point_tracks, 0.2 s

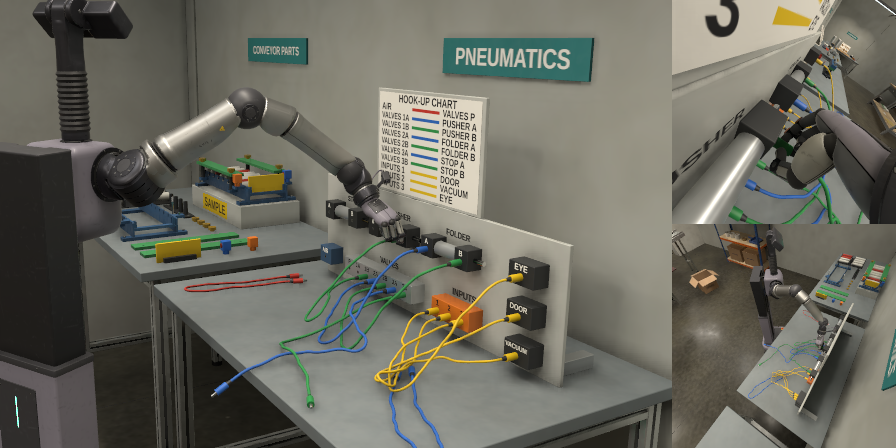R 141 44 1819, 30 88 36, 45 20 -87, 1, tips 13 30 89, 15 50 92, 5 38 53, -8 36 47. Base. Camera 1488, 1 -97 -23
0: (381.2, 195.9, 1.775)
1: (393.0, 241.0, 1.828)
2: (397.6, 243.0, 1.810)
3: (0.013, 0.030, 0.089)
4: (0.015, 0.050, 0.092)
5: (0.005, 0.038, 0.053)
6: (-0.008, 0.036, 0.047)
base: (0.000, 0.000, 0.000)

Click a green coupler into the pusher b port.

0: (382.3, 195.2, 1.782)
1: (394.0, 240.0, 1.835)
2: (398.5, 241.9, 1.818)
3: (0.013, 0.033, 0.088)
4: (0.016, 0.045, 0.090)
6: (-0.008, 0.035, 0.048)
